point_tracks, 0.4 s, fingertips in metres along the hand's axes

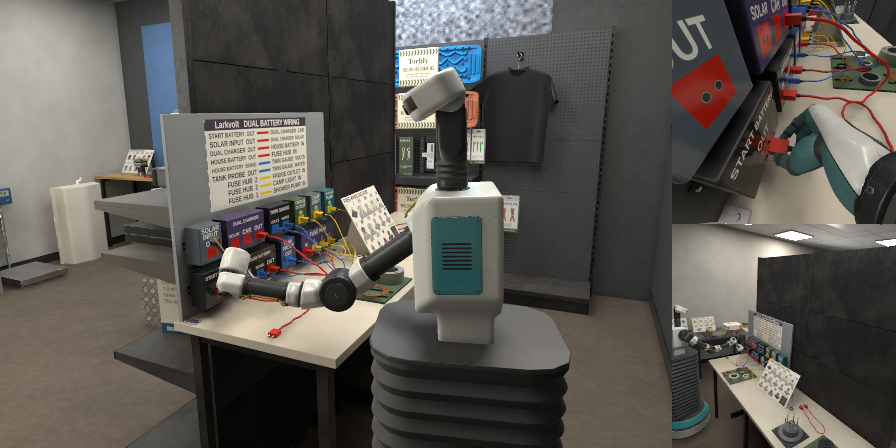R -336 210 1545, -53 69 49, 53 -18 83, 9, tips 12 30 124, 15 64 126, 7 45 62, -10 43 56, -22 42 51. Base. Camera 1453, -2 -98 -21
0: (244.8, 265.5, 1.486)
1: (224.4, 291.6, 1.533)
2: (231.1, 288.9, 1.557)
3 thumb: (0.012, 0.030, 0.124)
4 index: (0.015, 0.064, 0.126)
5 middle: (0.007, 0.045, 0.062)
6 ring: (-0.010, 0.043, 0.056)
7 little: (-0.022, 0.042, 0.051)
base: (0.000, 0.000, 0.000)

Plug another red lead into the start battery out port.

0: (242.5, 265.3, 1.485)
1: (223.1, 290.9, 1.535)
2: (227.7, 289.1, 1.552)
3 thumb: (0.020, 0.062, 0.111)
4 index: (0.022, 0.029, 0.110)
5 middle: (0.007, 0.045, 0.063)
6 ring: (-0.010, 0.044, 0.056)
7 little: (-0.021, 0.041, 0.052)
